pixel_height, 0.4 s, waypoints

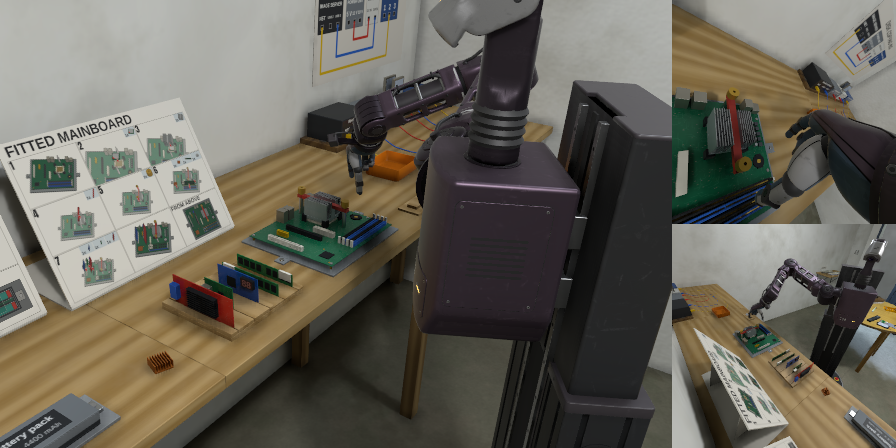R 70 533 1321, 5 100 2, -17 -1 99, 52, tips 13 -5 104, 12 82 104, 5 36 62, -9 34 56, -18 33 50. Base. Camera 651, 2 43 90, 100 -5 0

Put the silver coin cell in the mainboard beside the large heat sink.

R383183088509475480471t500521487i501481487m500500500r500500500l500500500 B500500500
